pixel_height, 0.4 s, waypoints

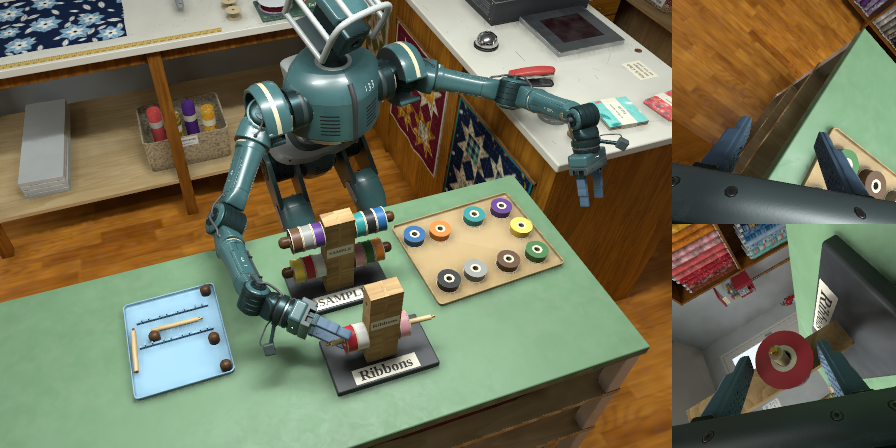R 8 1111 713, 91 23 -34, -12 94 33, 69. L 649 1101 1126, 20 83 -51, -71 -24 -66, 68. Base. Camera 1219, 0 73 69, 100 1 0

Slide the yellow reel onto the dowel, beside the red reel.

R328330119500499501500 L591195121501500500500 B500500500
